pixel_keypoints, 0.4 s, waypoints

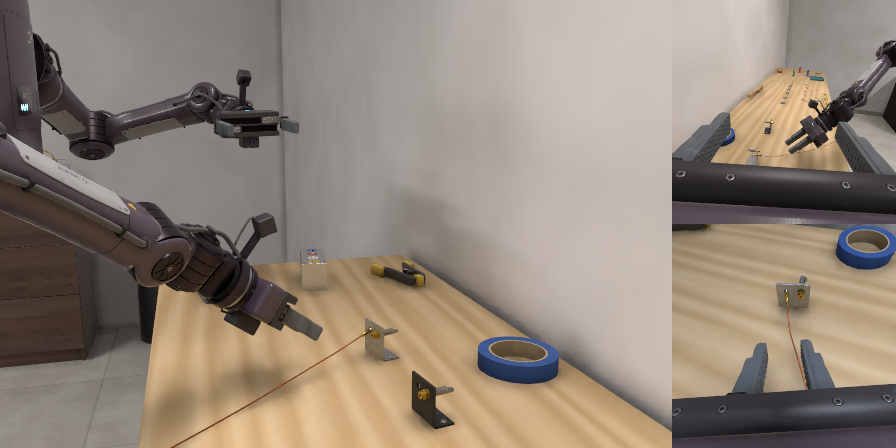R -46 144 870, 64 50 59, 61 14 -78, 34. L -131 -171 1108, 40 24 -89, -92 10 -38, 110. Camera 373, -1 -98 -19

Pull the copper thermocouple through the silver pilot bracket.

R403597494452645496475662497 L409348501
